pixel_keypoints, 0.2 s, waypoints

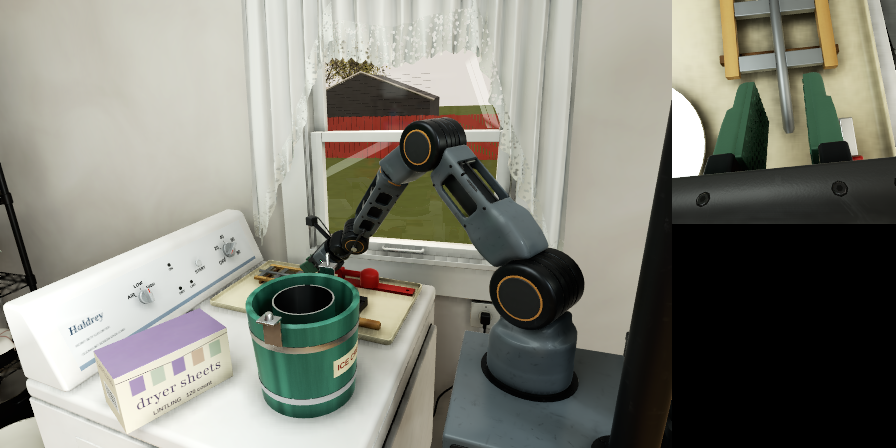R -73 116 1150, -66 46 60, 41 -45 79, 27. Base. Camera 525, -4 -95 -31

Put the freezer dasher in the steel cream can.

R499544509468577508475564508
